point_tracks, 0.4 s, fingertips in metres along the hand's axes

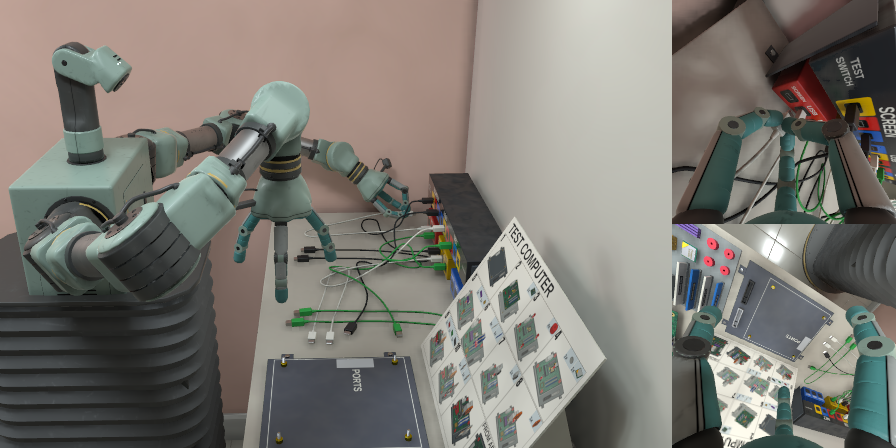R -79 65 1082, 0 91 41, -2 -41 91, 142, tips 0 -82 147, 71 41 147, -71 41 147. L 189 -35 1917, 79 61 8, 58 -69 -44, 5, tips 0 5 140, 13 -2 143, -13 -3 143. Base. Camera 805, 0 -91 -41
0: (280.4, 192.0, 1.033)
1: (280.6, 292.1, 1.008)
2: (285.1, 242.4, 1.156)
3 thumb: (0.000, -0.082, 0.147)
4 index: (0.071, 0.041, 0.147)
5 middle: (-0.071, 0.041, 0.147)
10: (370.1, 182.4, 1.907)
11: (408.1, 206.5, 1.911)
12: (402.3, 213.0, 1.922)
13 thumb: (0.000, 0.005, 0.140)
14 index: (0.013, -0.002, 0.143)
15 middle: (-0.013, -0.003, 0.143)
base: (0.000, 0.000, 0.000)

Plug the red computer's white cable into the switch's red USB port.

0: (280.0, 191.8, 1.033)
1: (280.1, 292.0, 1.008)
2: (284.7, 242.3, 1.156)
10: (361.8, 151.7, 1.854)
11: (399.5, 177.9, 1.868)
12: (393.4, 184.2, 1.878)
13 thumb: (0.000, -0.003, 0.136)
14 index: (-0.013, 0.005, 0.126)
15 middle: (0.012, 0.005, 0.127)
